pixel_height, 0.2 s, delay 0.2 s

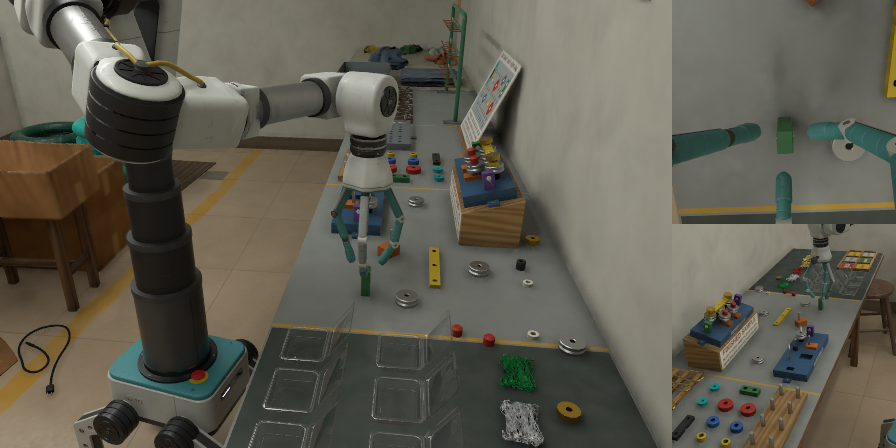R 54 477 859, 0 100 0, 78 -1 -63, 49, tips 0 -30 200, 27 15 199, -27 15 200. Base. Camera 544, 0 42 91, 100 0 0

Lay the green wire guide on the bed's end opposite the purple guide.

R365275037500498500468t500515500i487492500m515491500 B500500500
